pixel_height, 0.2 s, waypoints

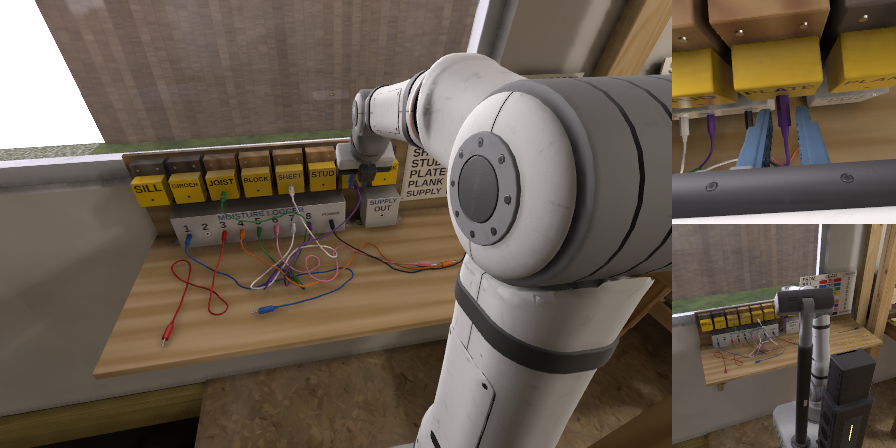R 49 348 606, -8 86 50, 99 0 15, 20. Base. Head -9 38. Camera 512, 0 61 79, 100 0 0

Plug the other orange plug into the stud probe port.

R360179181500512500500 B500500500
